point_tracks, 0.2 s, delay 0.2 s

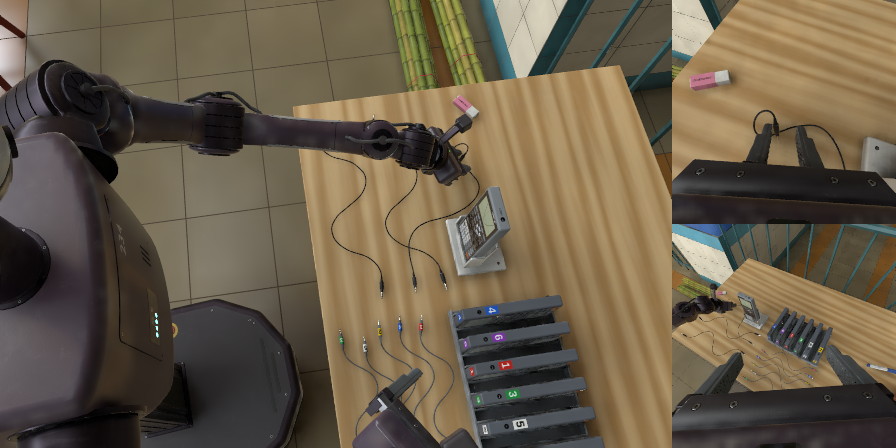R 124 214 623, 52 -15 84, 67 69 -29, 110. L 266 -133 1235, 59 3 81, 40 86 -32, 30. Base. Camera 1141, 0 -36 -93
0: (402.9, 479.2, 0.522)
1: (407.1, 375.1, 0.642)
2: (494.6, 469.7, 0.604)
10: (434.2, 153.6, 1.138)
11: (464.8, 170.5, 1.227)
12: (453.7, 151.1, 1.243)
base: (0.000, 0.000, 0.000)

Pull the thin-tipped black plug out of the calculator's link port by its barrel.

0: (402.3, 479.1, 0.522)
1: (406.8, 375.0, 0.642)
2: (494.4, 469.6, 0.604)
10: (419.5, 153.1, 1.108)
11: (458.8, 176.8, 1.188)
12: (438.7, 141.5, 1.217)
